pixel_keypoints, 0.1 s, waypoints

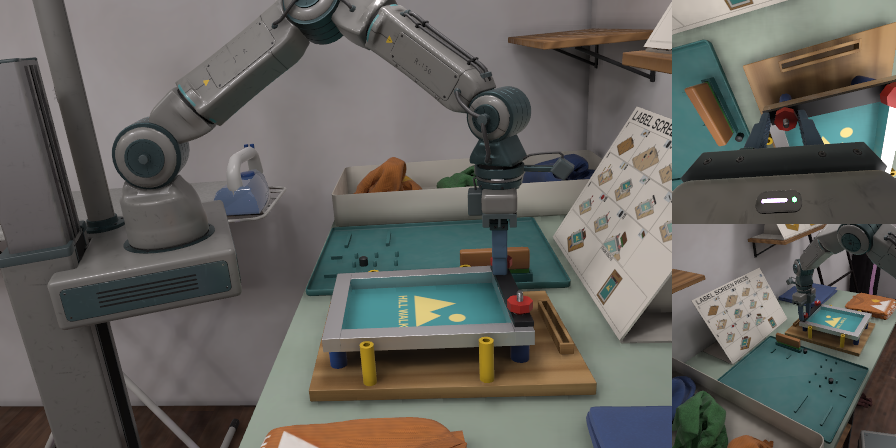R 251 55 871, 10 94 32, -26 34 -90, 40. Base. Camera 1256, -10 -94 -32

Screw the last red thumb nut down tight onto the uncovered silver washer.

R661440498652542500671563498 B500500500
